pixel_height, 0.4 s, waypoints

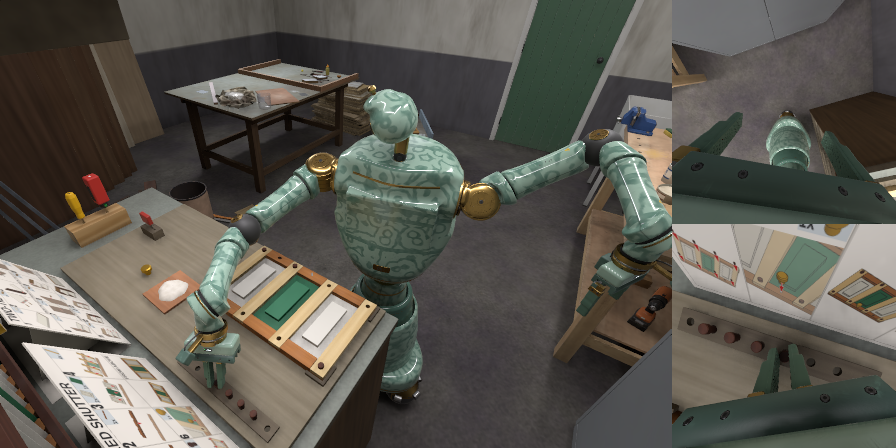R -271 772 400, -2 94 -34, -100 0 8, 14. L 629 610 512, 0 100 0, -91 0 -42, 110. Base. Camera 827, 1 61 80, 100 -1 0

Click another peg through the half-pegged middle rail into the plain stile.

R214373075500500500492 L599300218499500500500 B500500500
